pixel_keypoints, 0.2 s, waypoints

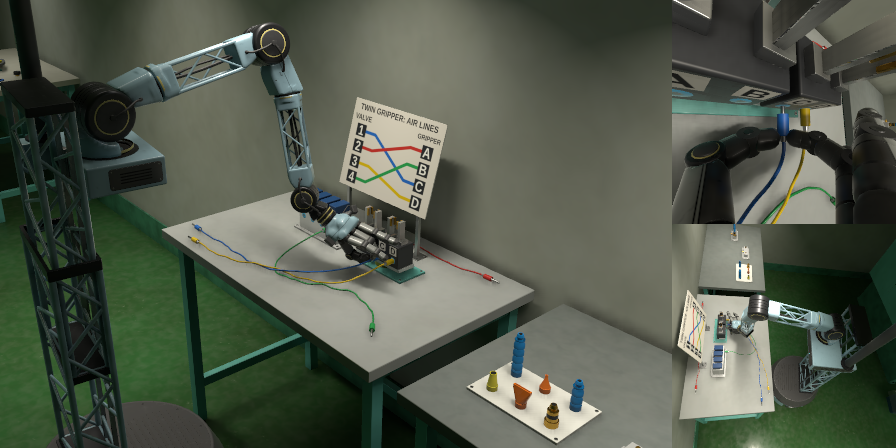R 111 105 2333, 74 66 11, 42 -33 -84, 8, tips 0 -17 158, 30 103 173, 0 14 162, -30 95 176. Base. Camera 1116, 0 -91 -41

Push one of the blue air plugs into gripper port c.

R510509503538549501540546504t500518488i500505497m500472481r500500500 B500500500
